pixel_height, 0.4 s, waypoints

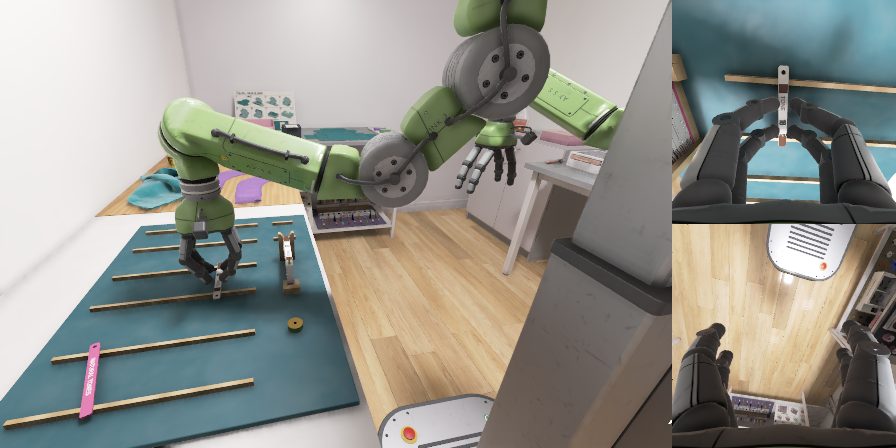R 385 234 738, 0 100 0, -89 0 -46, 126, tips 18 -74 147, 18 74 147, -18 74 147, -18 -74 147. L -217 330 469, 0 100 0, -97 0 -26, 10, tips 18 13 147, 18 -13 147, -18 -13 147, -18 13 147. Base. Camera 370, 1 44 90, 100 -2 0

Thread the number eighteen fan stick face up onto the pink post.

R484181136500500500500 L216274031500500500501t500501499i500500500m500499500r500500500 B500500500
